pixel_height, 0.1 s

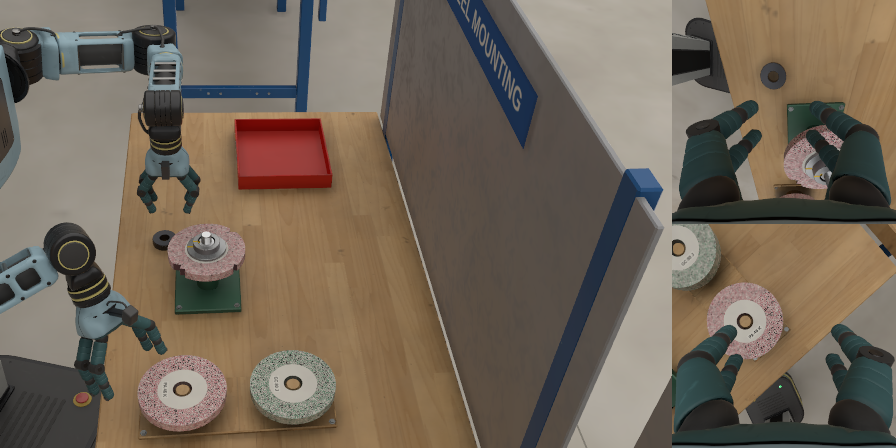R -253 1043 848, 35 90 -24, -57 0 -82, 98, tips 19 -57 131, 19 57 131, -19 58 131, -19 -57 131. L -253 1061 1291, 0 100 0, 100 0 8, 52, tips 19 34 131, 19 -35 131, -19 -34 131, -19 34 131. Base. Camera 1199, 5 65 76, 100 -8 0

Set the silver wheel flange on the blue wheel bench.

R126366157500500500499r500500500 L182201171501555500501t500500500i500499500m500500500r500500500 B500500500
